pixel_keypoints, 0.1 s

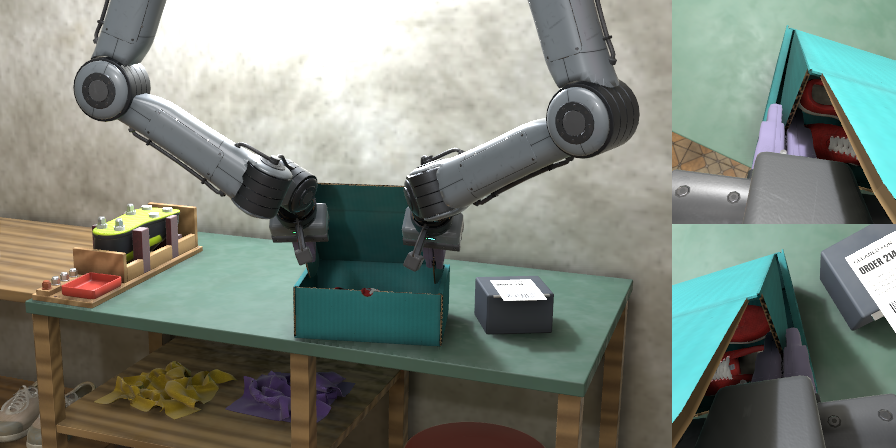R 172 59 1855, 12 53 84, 97 12 -21, 6. L -51 50 1891, 11 53 84, 99 -3 -11, 6. Base. Camera 669, 0 -97 -25

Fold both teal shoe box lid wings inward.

R594508497591555499602558499 L461499497477547499465548499
